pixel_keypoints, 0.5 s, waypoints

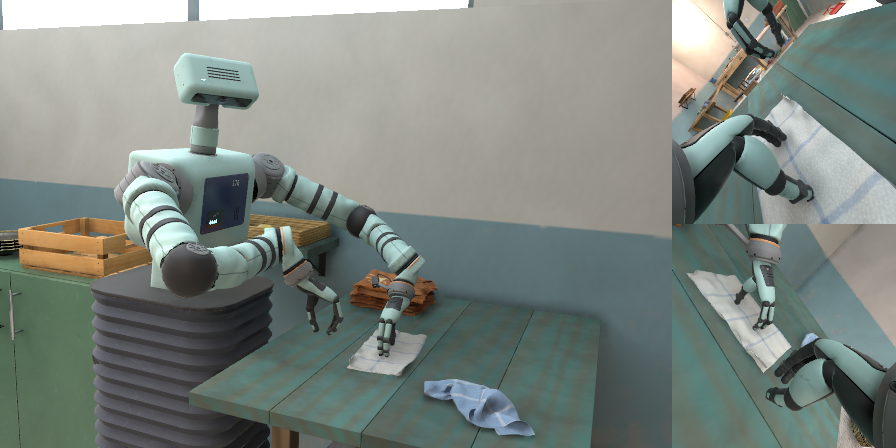R -28 222 1338, -3 99 16, 99 5 -15, 17, tips 13 25 105, 18 54 105, 3 54 105. L 120 282 1447, -3 99 14, 34 -12 93, 66, tips 12 0 105, 18 -79 105, 4 -78 105. Base. Camera 1324, 3 -99 -16

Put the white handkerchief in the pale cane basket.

R488571500477652500497654500t500500500i500500500 L553605500554674494546687507t500489500i500509500m500510500 B500500500
